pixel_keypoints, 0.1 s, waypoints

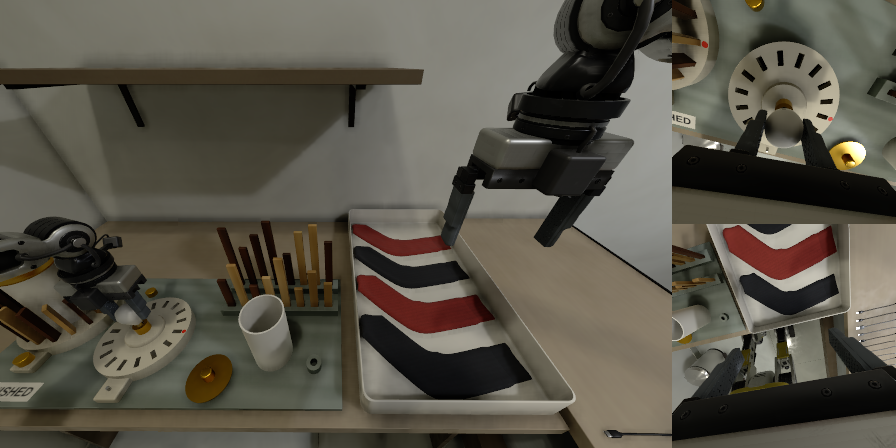R 203 13 280, 0 82 58, 100 1 -2, 110. L -442 192 482, 0 82 58, 100 -5 7, 44. Base. Camera 548, 0 -82 -58

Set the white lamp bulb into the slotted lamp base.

R713364500 L260574498308632494281632503 B500500500
